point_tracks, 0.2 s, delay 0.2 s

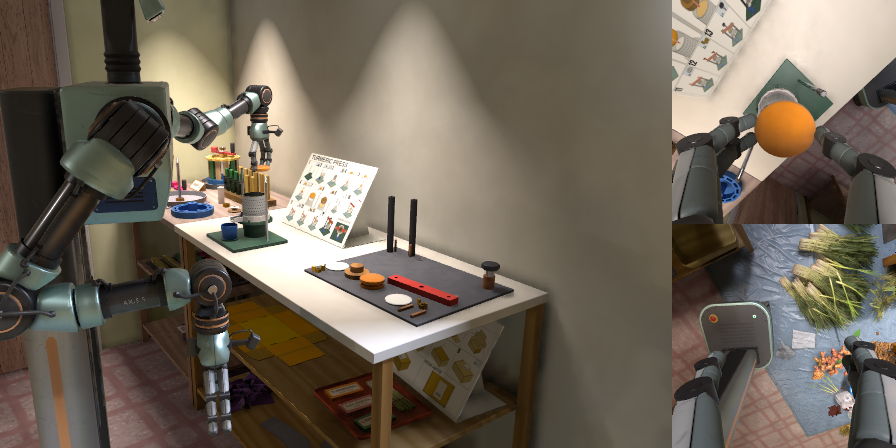R -218 330 1051, 1 98 21, 26 20 -94, 126, tips 0 -75 146, 12 74 147, -12 74 147. L -262 -202 1977, -1 96 26, -30 25 -92, 62, tips 0 42 145, 12 -37 146, -12 -37 146. Base. Camera 1426, 1 -96 -27
0: (212.2, 342.1, 1.026)
1: (213.4, 384.7, 1.120)
2: (218.7, 424.5, 0.982)
3: (0.000, -0.075, 0.146)
4: (0.012, 0.074, 0.147)
5: (-0.012, 0.074, 0.147)
10: (258.3, 129.2, 1.945)
11: (254.0, 166.1, 1.939)
12: (264.0, 162.5, 2.014)
13: (0.000, 0.042, 0.145)
14: (0.012, -0.037, 0.146)
15: (-0.012, -0.037, 0.146)
base: (0.000, 0.000, 0.000)

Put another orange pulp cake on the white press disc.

0: (212.1, 342.0, 1.026)
1: (213.3, 384.6, 1.120)
2: (218.6, 424.4, 0.982)
10: (252.9, 146.8, 1.978)
11: (250.2, 182.9, 1.979)
12: (257.7, 179.3, 2.041)
13: (0.000, 0.036, 0.145)
14: (0.012, -0.033, 0.146)
15: (-0.012, -0.032, 0.146)
